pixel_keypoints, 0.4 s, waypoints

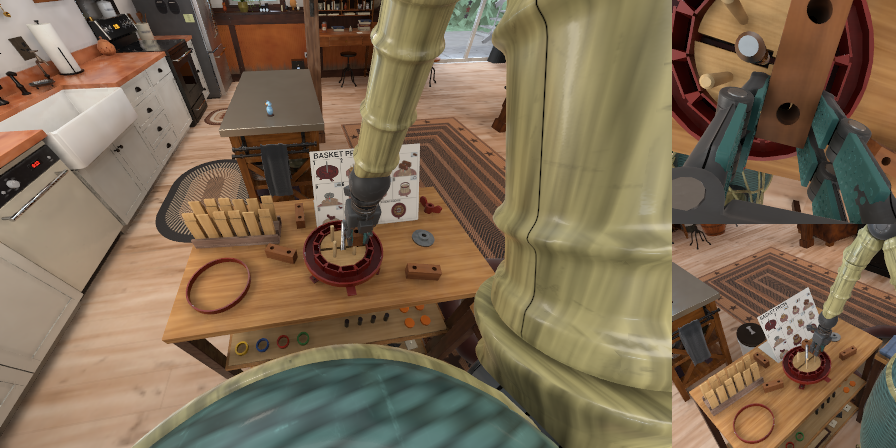R 61 32 698, -4 53 85, 99 -11 11, 33. Base. Camera 705, 0 -69 -72

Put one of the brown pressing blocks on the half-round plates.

R524496548516528544523527538 B500500500
